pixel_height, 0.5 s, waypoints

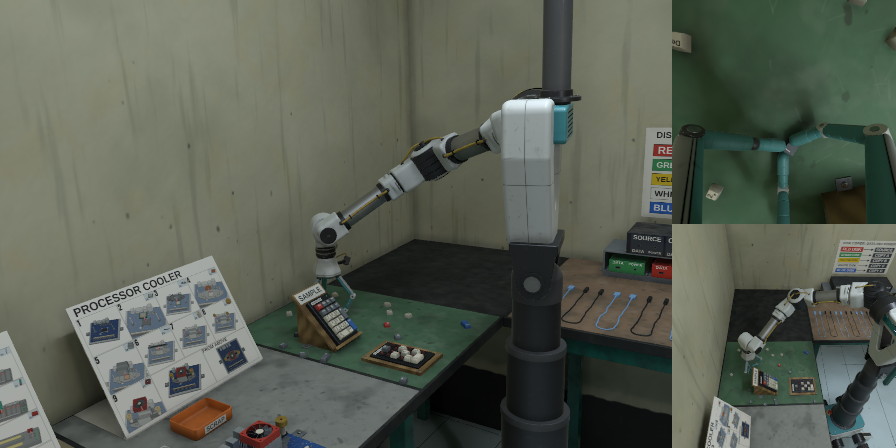R -61 739 1770, 0 100 -1, 21 -1 -98, 10, tips 0 -5 167, 14 7 168, -14 6 168. Base. Camera 724, -1 24 97, 100 6 0

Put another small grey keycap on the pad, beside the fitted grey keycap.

R331308021500496500490t500500500i496499499m503500499
